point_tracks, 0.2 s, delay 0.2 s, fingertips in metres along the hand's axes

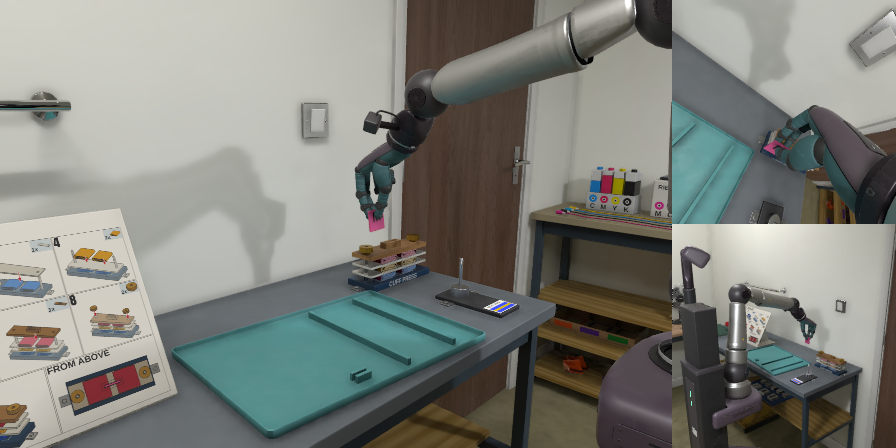R 73 -23 968, 5 97 24, -65 -16 74, 0, tips 15 40 124, 24 54 125, 6 54 125, -10 43 56, -22 42 51. Base. Camera 355, 0 -98 -21
0: (372.6, 145.2, 0.938)
1: (378.4, 211.3, 0.960)
2: (370.8, 209.8, 0.975)
3 thumb: (0.015, 0.040, 0.124)
4 index: (0.024, 0.054, 0.125)
5 middle: (0.006, 0.054, 0.125)
6 ring: (-0.010, 0.043, 0.056)
7 little: (-0.022, 0.042, 0.051)
base: (0.000, 0.000, 0.000)

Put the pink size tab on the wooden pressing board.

0: (382.1, 146.2, 1.034)
1: (389.4, 205.4, 1.061)
2: (382.0, 204.2, 1.076)
3 thumb: (0.017, 0.055, 0.118)
4 index: (0.022, 0.047, 0.122)
5 middle: (0.006, 0.047, 0.121)
